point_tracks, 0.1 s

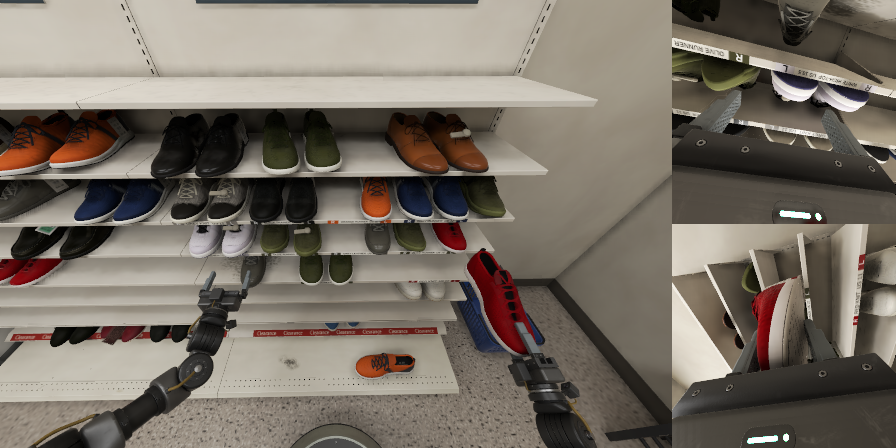R 489 295 617, -2 -76 65, 0 65 76, 53. L -359 175 765, -3 -67 74, -100 1 -2, 110. Base. Head 0 42. Camera 1521, 0 -74 -67
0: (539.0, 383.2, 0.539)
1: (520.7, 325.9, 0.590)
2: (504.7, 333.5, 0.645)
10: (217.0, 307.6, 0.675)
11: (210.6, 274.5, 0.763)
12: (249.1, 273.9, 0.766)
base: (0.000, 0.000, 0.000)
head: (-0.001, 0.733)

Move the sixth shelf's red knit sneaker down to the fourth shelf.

0: (532.5, 385.7, 0.556)
1: (514.5, 330.3, 0.609)
2: (501.3, 336.2, 0.657)
10: (219.8, 311.4, 0.692)
11: (213.2, 278.6, 0.779)
12: (250.9, 278.0, 0.782)
head: (0.000, 0.733)
